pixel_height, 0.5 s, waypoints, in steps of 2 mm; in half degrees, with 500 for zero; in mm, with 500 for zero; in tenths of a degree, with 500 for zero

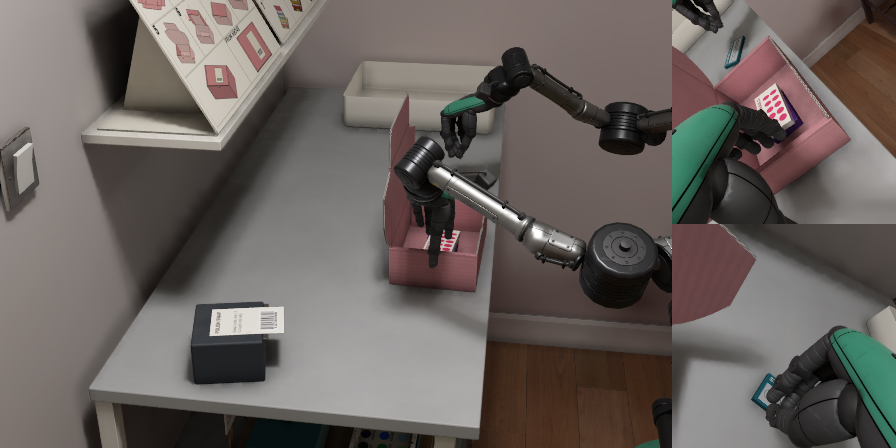R 232 784 1858, -7 100 -2, -82 -4 57, 0, tips 15 38 124, 21 52 126, 4 52 125, -13 55 122, -28 53 109. L 161 790 1463, 1 100 -1, -29 0 -96, 88, tips 15 5 124, 21 -98 125, 4 -98 125, -12 -99 122, -27 -95 107. Base. Camera 1706, -1 45 89, 100 2 0

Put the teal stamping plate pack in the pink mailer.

R454150461500500500553t500471500i500527499m500530499r501527500l500533500 L438244458501499501501i500501500m500500500r500500500l499496498 B501500500
